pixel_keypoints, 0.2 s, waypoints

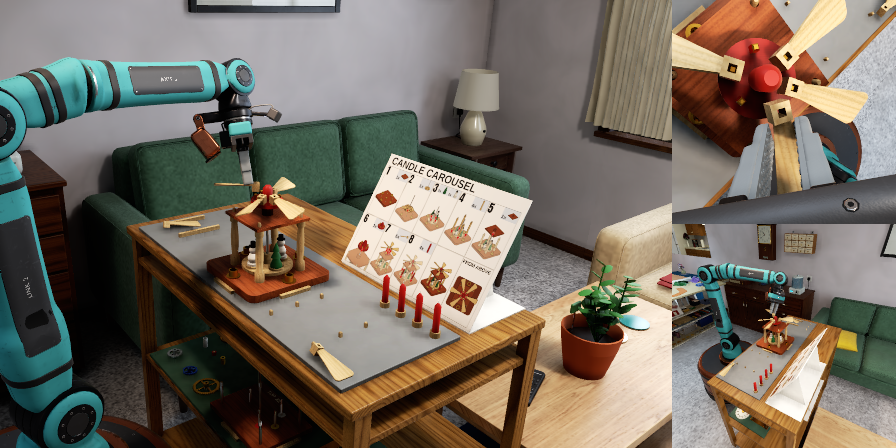R -198 -97 1407, 16 99 1, 18 -2 -98, 19. Base. Camera 675, 4 -93 -36

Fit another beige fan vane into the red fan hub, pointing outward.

R402358501411437497411436505 B500500500
